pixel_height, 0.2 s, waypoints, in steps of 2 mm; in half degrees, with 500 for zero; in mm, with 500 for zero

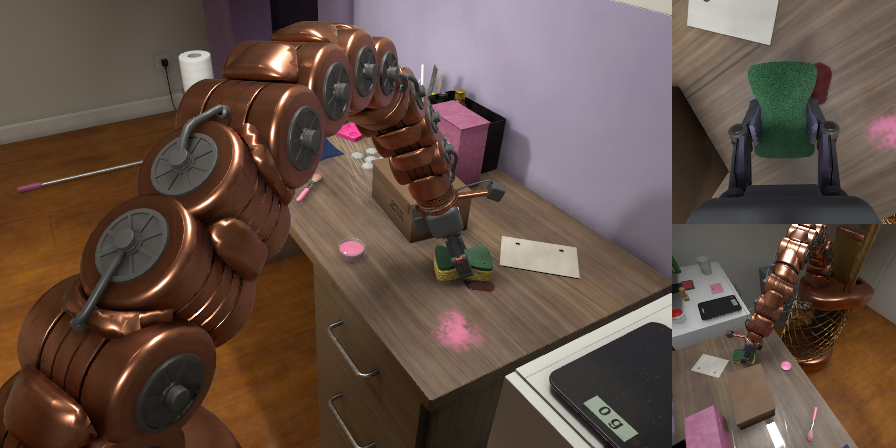R 218 619 763, 41 91 0, -2 1 -100, 45. Camera 1393, 0 58 82, 100 1 0

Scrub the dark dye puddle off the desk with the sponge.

R440261387500500500498
